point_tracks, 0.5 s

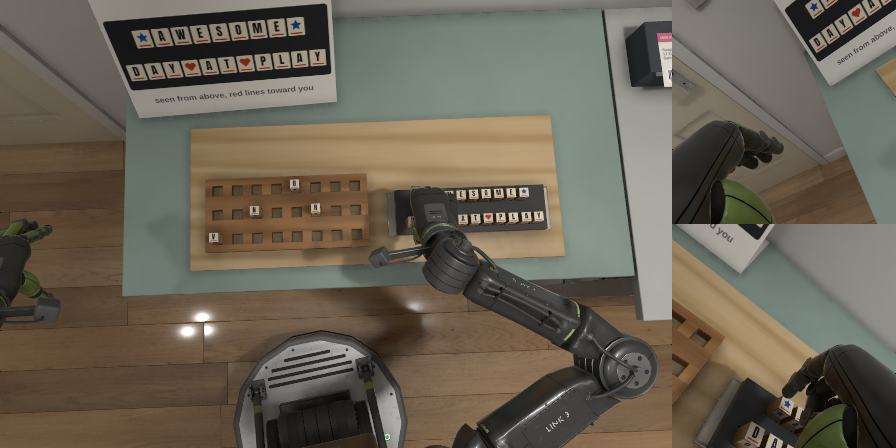R 149 -12 963, 1 15 99, -4 -99 15, 39, tips 15 10 124, 15 85 126, 6 43 73, -10 41 63, -21 38 57. L -455 66 819, 1 15 99, 20 97 -15, 96, tips 15 12 123, 21 -106 124, 4 -106 125, -13 -107 122, -28 -104 102. Base. Camera 1060, -1 -15 -99
0: (426.2, 204.3, 0.845)
1: (416.6, 232.1, 0.959)
2: (414.6, 200.5, 0.968)
3: (0.015, 0.010, 0.124)
4: (0.015, 0.085, 0.126)
5: (0.006, 0.043, 0.073)
6: (-0.010, 0.041, 0.063)
7: (-0.021, 0.038, 0.057)
10: (-4.0, 258.3, 0.700)
11: (50.0, 301.6, 0.810)
12: (41.2, 229.3, 0.827)
13: (0.015, 0.012, 0.123)
14: (0.021, -0.106, 0.124)
15: (0.004, -0.106, 0.125)
16: (-0.013, -0.107, 0.122)
17: (-0.028, -0.104, 0.102)
base: (0.000, 0.000, 0.000)

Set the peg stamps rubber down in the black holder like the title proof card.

0: (436.0, 232.8, 0.769)
1: (424.4, 259.7, 0.883)
2: (422.2, 224.9, 0.892)
3: (0.015, 0.009, 0.124)
4: (0.015, 0.085, 0.125)
5: (0.006, 0.044, 0.074)
6: (-0.010, 0.040, 0.066)
7: (-0.021, 0.039, 0.059)
10: (-4.2, 258.8, 0.700)
11: (49.8, 302.0, 0.809)
12: (41.0, 229.6, 0.827)
